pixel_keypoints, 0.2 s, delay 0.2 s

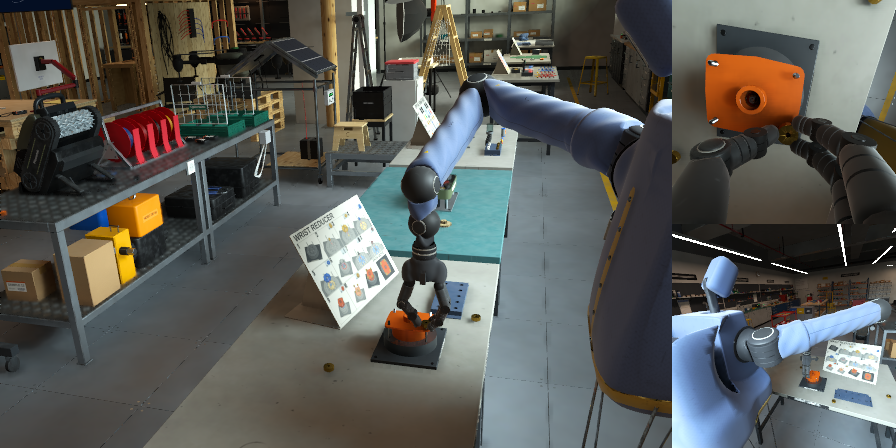R 225 245 1575, 5 94 34, 98 3 -22, 14, tips 0 -18 175, 15 19 177, -15 19 178. Base. Camera 871, -5 -94 -33

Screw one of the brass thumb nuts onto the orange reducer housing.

R587578501584639504589643498t500506498i500492497m500493498 B500500500
